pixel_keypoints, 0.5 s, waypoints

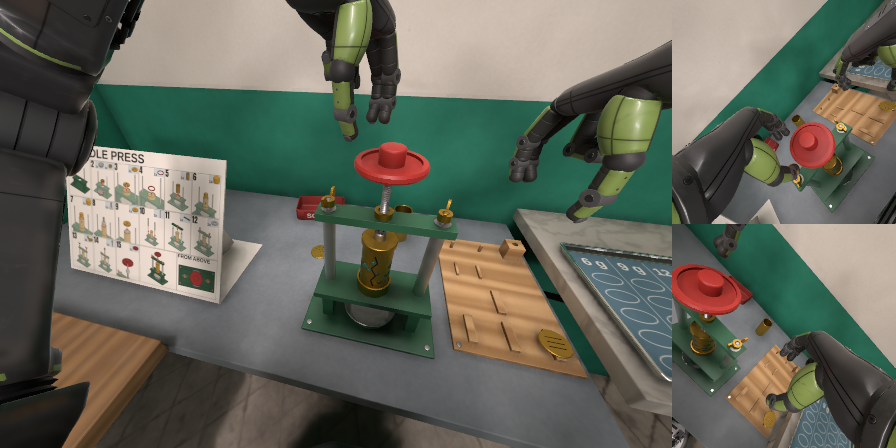R 233 -40 253, -1 79 62, -4 -62 79, 64, tips 15 7 125, 23 86 125, 6 86 125, -10 40 66, -22 39 60. L 32 -118 259, 11 79 61, -57 55 -61, 47, tips 15 -16 124, 24 -78 125, 7 -79 125, -10 -40 67, -21 -39 60. Base. Head 10 38. Camera 1206, 0 -79 -62

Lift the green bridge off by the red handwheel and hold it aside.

R800240500746479493684418507t500499500i500501500m500501500r500500500l500500500 L584121476546356489572338482t500499500i500501500m500502500r500500500l500499499 B500500500 E499500
